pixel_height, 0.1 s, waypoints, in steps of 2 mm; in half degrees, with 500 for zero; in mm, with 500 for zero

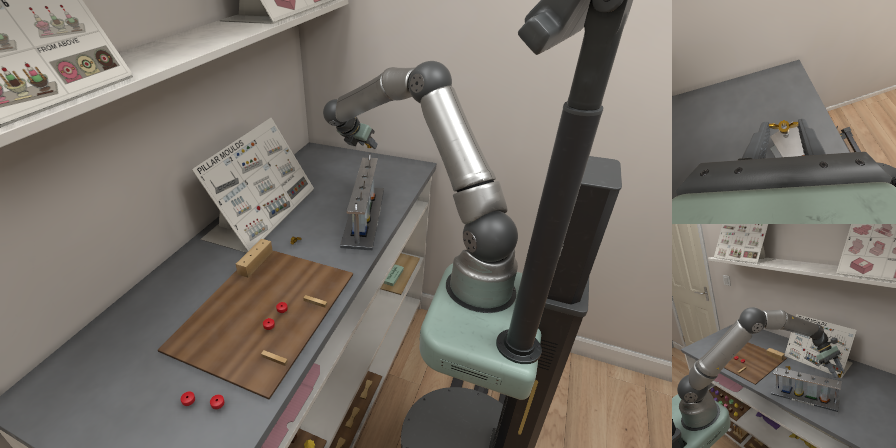R 78 650 1419, 46 71 53, 76 0 -65, 41. Camera 1671, -3 57 82, 100 5 0

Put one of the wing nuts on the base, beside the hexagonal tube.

R367149498500500500460
